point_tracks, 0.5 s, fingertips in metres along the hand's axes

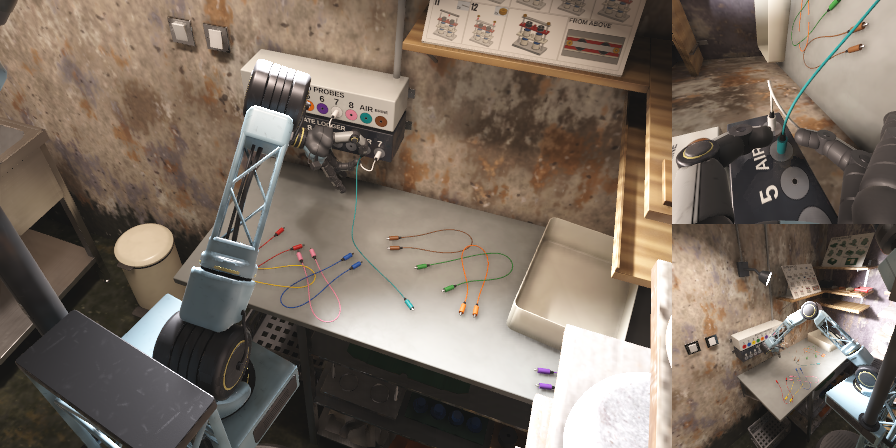R 76 -192 1579, 93 26 25, -36 54 77, 25, tips 0 -25 157, 30 125 157, 0 23 160, -30 124 157. Base. Camera 1239, -2 -70 -72
0: (322.4, 144.3, 1.549)
1: (364.4, 151.6, 1.562)
2: (358.2, 161.5, 1.597)
3 thumb: (0.000, -0.025, 0.157)
4 index: (0.030, 0.125, 0.157)
5 middle: (0.000, 0.023, 0.160)
6 ring: (-0.030, 0.124, 0.157)
base: (0.000, 0.000, 0.000)

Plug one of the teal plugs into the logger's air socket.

0: (311.4, 145.9, 1.522)
1: (354.2, 153.5, 1.535)
2: (348.2, 163.4, 1.569)
3 thumb: (0.000, -0.025, 0.158)
5 middle: (0.000, 0.023, 0.159)
